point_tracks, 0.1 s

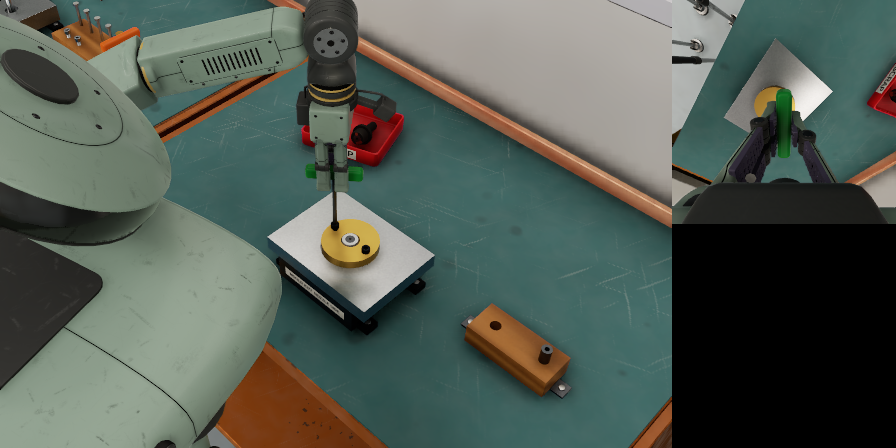R -3 -71 1194, 1 70 71, 12 -71 70, 14. Base. Camera 1006, -1 -69 -72
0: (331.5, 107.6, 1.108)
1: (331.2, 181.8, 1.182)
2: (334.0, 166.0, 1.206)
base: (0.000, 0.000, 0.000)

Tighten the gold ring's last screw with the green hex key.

0: (332.1, 107.7, 1.110)
1: (328.9, 177.7, 1.189)
2: (336.6, 170.1, 1.201)
